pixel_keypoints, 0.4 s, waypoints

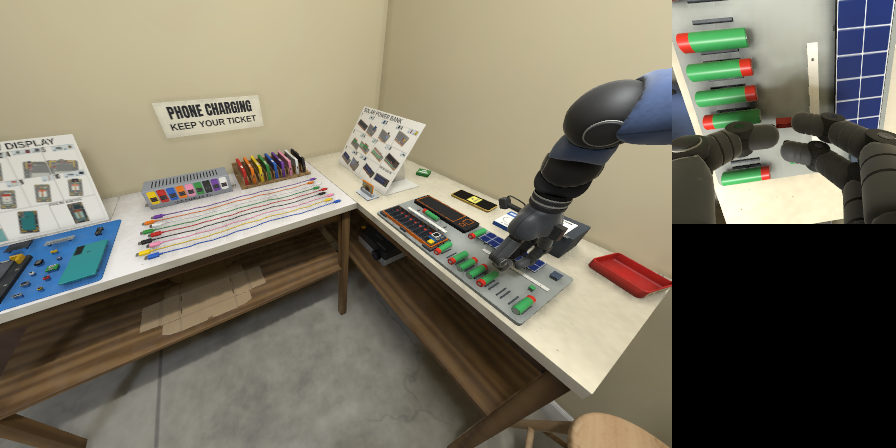R 437 100 569, 8 77 63, 94 -27 22, 6, tips 0 -16 159, 15 16 162, -15 8 159. Camera 475, -1 -80 -60

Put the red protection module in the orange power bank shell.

R624468629610522615615520612t500504498i500493497m500500500
